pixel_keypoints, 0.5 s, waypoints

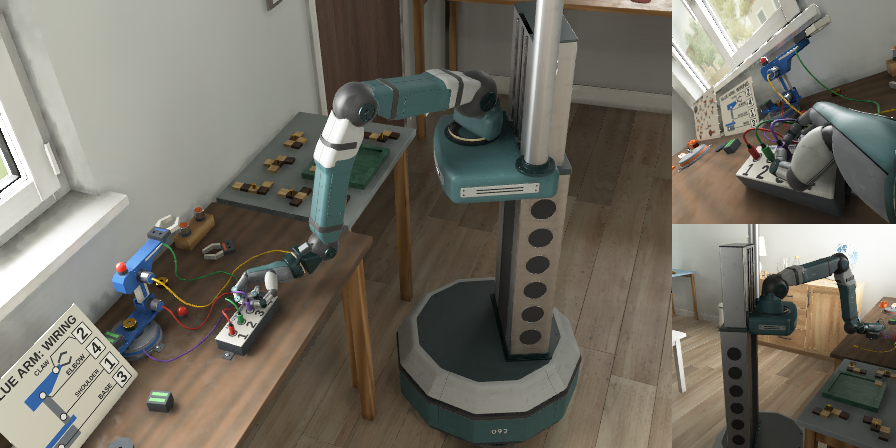R -203 191 1638, -31 81 -49, -94 -18 29, 1, tips 19 35 106, 18 57 108, 7 45 63. Base. Camera 1896, -9 -79 -61

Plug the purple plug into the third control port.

R431564506416631507411629506t501518489i504483488m500500500 B500500501
